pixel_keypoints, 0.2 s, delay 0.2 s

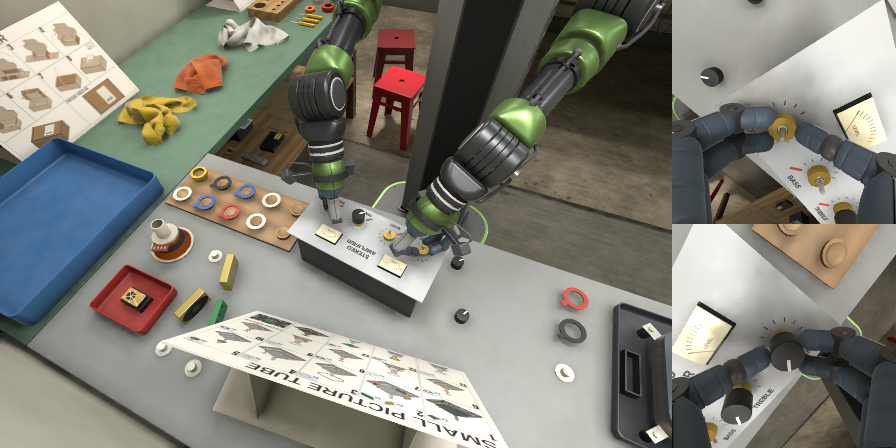R -12 -40 734, 0 46 89, -22 -87 45, 20, tips 0 -19 129, 12 20 132, -12 18 131. L 163 52 672, 4 58 81, -93 32 -18, 15, tips 0 17 130, 12 -15 131, -12 -15 131. Base. Camera 703, -4 -58 -81

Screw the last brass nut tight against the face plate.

R480364458486453446482406476t500479508i500518507m500520507 L596483501579540506589539496t500495497i500504498m500503498 B500500500
